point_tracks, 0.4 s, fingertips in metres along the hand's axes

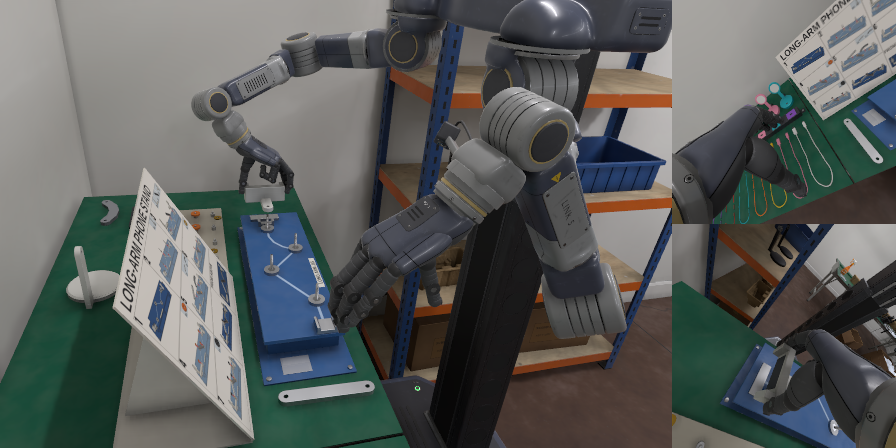R -174 -87 1172, -6 88 47, 96 -6 26, 92, tips 15 -6 124, 24 102 125, 6 101 126, -10 43 56, -22 42 51. L 59 90 552, -6 88 47, 97 -7 25, 96, tips 15 12 123, 21 -106 124, 4 -106 125, -13 -107 122, -28 -104 102. Base. Camera 613, 6 -88 -47
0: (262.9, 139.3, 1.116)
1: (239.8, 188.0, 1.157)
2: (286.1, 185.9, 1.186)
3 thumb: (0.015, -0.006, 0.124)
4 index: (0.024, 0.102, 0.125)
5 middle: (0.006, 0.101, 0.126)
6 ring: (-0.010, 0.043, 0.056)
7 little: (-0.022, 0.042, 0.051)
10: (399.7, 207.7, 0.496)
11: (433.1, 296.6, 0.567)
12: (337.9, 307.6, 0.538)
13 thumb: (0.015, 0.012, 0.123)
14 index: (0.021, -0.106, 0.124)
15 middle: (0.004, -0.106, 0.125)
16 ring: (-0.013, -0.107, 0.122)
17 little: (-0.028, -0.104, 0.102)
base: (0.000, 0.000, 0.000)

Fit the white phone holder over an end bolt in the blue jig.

0: (262.1, 141.2, 1.120)
1: (242.1, 189.4, 1.164)
2: (282.3, 187.9, 1.187)
3 thumb: (0.016, 0.018, 0.127)
4 index: (0.023, 0.087, 0.128)
5 middle: (0.006, 0.089, 0.126)
10: (399.6, 207.5, 0.497)
11: (433.1, 296.4, 0.567)
12: (337.9, 307.4, 0.538)
